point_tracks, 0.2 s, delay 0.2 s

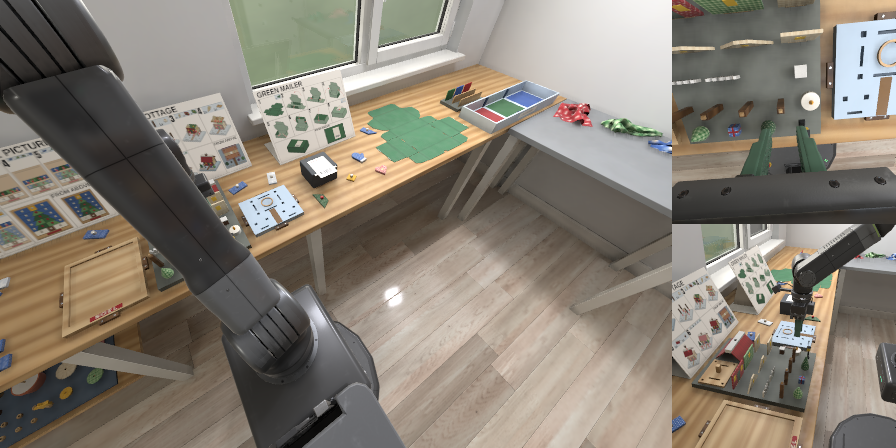R -392 -29 710, 0 60 80, 84 -44 33, 28. Base. Camera 706, 0 -60 -80
0: (182.8, 183.6, 0.614)
1: (195.2, 216.6, 0.702)
2: (211.5, 209.8, 0.718)
base: (0.000, 0.000, 0.000)

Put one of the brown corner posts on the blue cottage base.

0: (188.1, 193.4, 0.648)
1: (199.2, 223.8, 0.736)
2: (214.8, 217.1, 0.751)
